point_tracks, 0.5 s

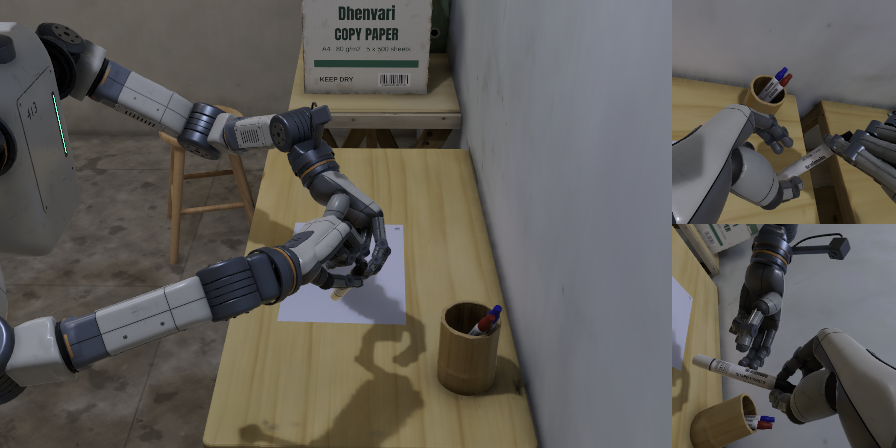R 27 61 1004, 68 42 60, 21 -90 39, 2, tips 16 35 124, 16 60 125, 7 45 63, -10 43 56, -22 42 51. L 19 55 1070, -13 91 -40, -96 -22 -19, 35, tips 15 -22 124, 24 -72 125, 6 -72 125, -10 -40 66, -21 -39 60. Camera 819, -1 -84 -54
0: (290.1, 231.8, 0.932)
1: (354.3, 278.0, 1.000)
2: (357.7, 262.4, 1.009)
3: (0.016, 0.035, 0.124)
4: (0.016, 0.060, 0.125)
5: (0.007, 0.045, 0.063)
6: (-0.010, 0.043, 0.056)
7: (-0.022, 0.042, 0.051)
10: (358.8, 185.5, 1.117)
11: (329.7, 258.4, 1.065)
12: (367.8, 266.7, 1.075)
13: (0.015, -0.022, 0.124)
14: (0.024, -0.072, 0.125)
15: (0.006, -0.072, 0.125)
16: (-0.010, -0.040, 0.066)
17: (-0.021, -0.039, 0.060)

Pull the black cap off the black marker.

0: (290.2, 231.8, 0.932)
1: (354.5, 277.3, 1.001)
2: (357.5, 263.2, 1.008)
3: (0.017, 0.051, 0.118)
4: (0.019, 0.045, 0.119)
5: (0.006, 0.045, 0.063)
6: (-0.011, 0.043, 0.056)
7: (-0.021, 0.041, 0.051)
10: (355.7, 201.0, 1.112)
11: (328.0, 275.2, 1.058)
12: (363.3, 282.8, 1.068)
13: (0.015, -0.023, 0.124)
14: (0.024, -0.069, 0.126)
15: (0.006, -0.069, 0.126)
16: (-0.010, -0.040, 0.065)
